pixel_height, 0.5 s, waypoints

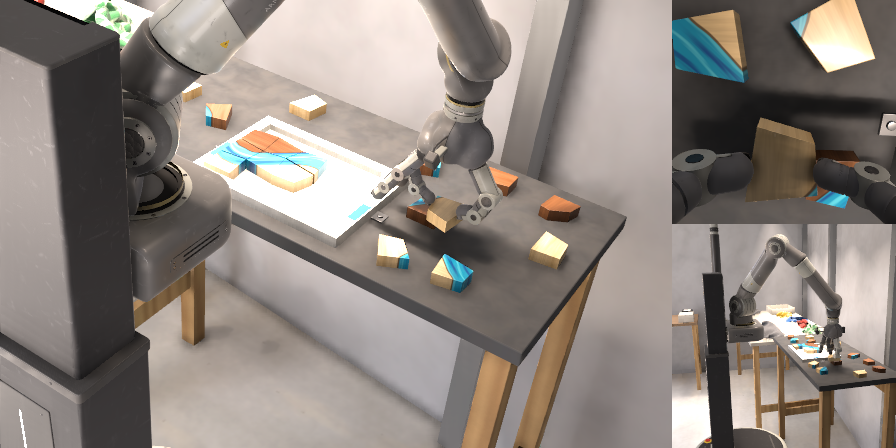R 250 861 1237, 0 100 0, -82 0 57, 40, tips 0 -33 159, 30 106 171, 0 30 160, -30 100 174. Base. Camera 926, 5 59 81, 100 -9 0

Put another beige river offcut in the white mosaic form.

R384185072500584500485t500508497i500492503m500489496r500495502
